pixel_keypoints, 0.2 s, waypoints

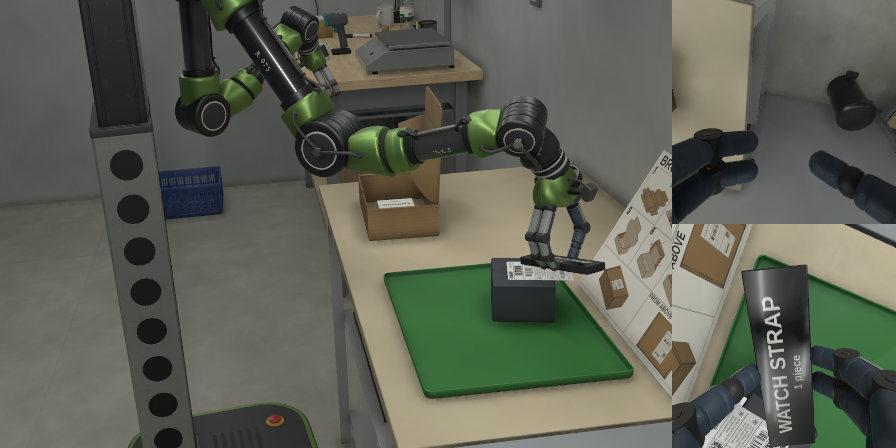R 374 55 1423, 9 99 15, -85 15 -51, 36, tips 0 -26 145, 12 27 147, -12 27 147. L -12 -343 2290, 43 80 43, -23 -36 90, 35, tips 0 26 129, 12 -26 130, -12 -25 131. Base. Camera 1589, -5 -92 -38

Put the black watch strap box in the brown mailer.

R695429535713531520703534517t500515495i500488497m500488497 L475248500492304502497311499t500500500i500500500m500500500 B500500500
